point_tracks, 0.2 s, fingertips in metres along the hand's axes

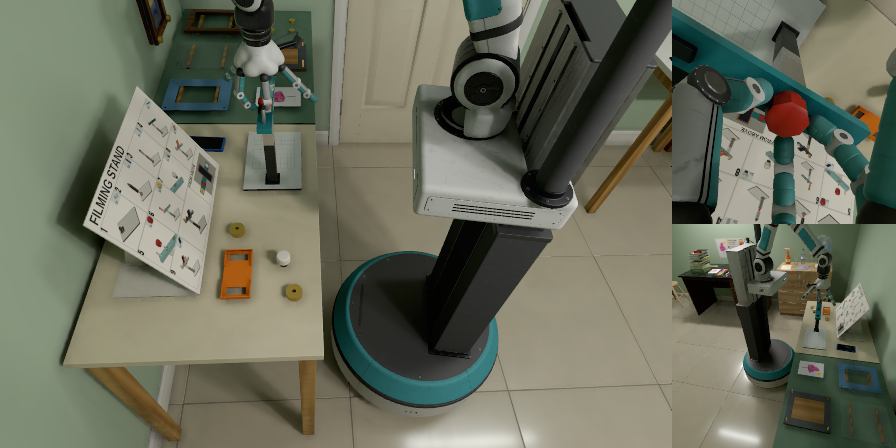R -168 -286 1005, -4 62 79, -32 74 -60, 38, tips 0 -27 146, 111 -36 131, 16 22 146, -16 22 146, -111 -36 131. Base. Camera 1647, 5 -62 -78
0: (257.5, 51.7, 0.911)
1: (267.8, 92.7, 1.022)
2: (257.2, 107.0, 0.987)
3 thumb: (0.000, -0.027, 0.146)
4 index: (0.111, -0.036, 0.131)
5 middle: (0.016, 0.022, 0.146)
6 ring: (-0.016, 0.022, 0.146)
7 little: (-0.111, -0.036, 0.131)
base: (0.000, 0.000, 0.000)

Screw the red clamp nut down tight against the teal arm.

0: (257.6, 52.3, 0.911)
1: (262.0, 92.5, 1.023)
2: (263.1, 108.1, 0.987)
4 index: (0.114, -0.037, 0.128)
6 ring: (-0.016, 0.023, 0.145)
7 little: (-0.114, -0.037, 0.128)
